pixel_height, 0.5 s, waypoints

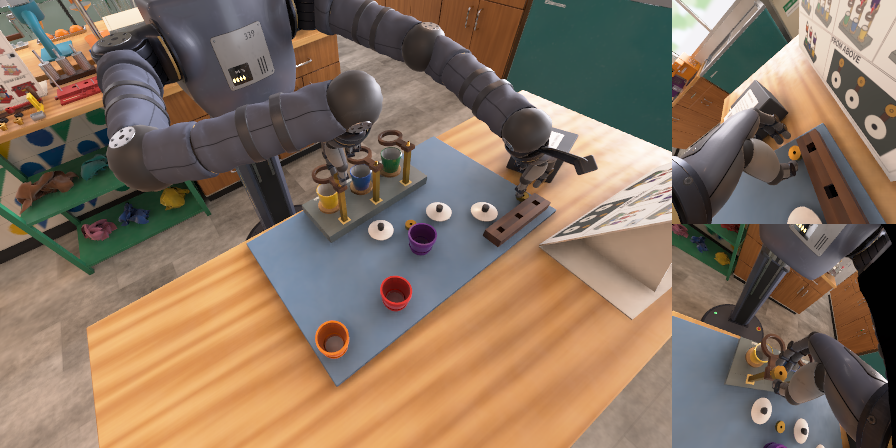R -33 409 451, 6 100 -3, -30 5 95, 18, tips 15 31 124, 24 64 125, 6 63 125, -10 43 56, -22 42 51. L 384 536 504, 0 100 0, -79 0 -61, 36, tips 15 -21 124, 24 -72 125, 6 -72 126, -10 -40 66, -21 -39 60. Base. Camera 589, -8 78 62, 99 10 0

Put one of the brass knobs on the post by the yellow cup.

R340175176500500500485t502512497i499493498m500496498r500500500l501500501 L526185053500500500499t500500499i500500500m500500500r500500500l500500500 B500500500
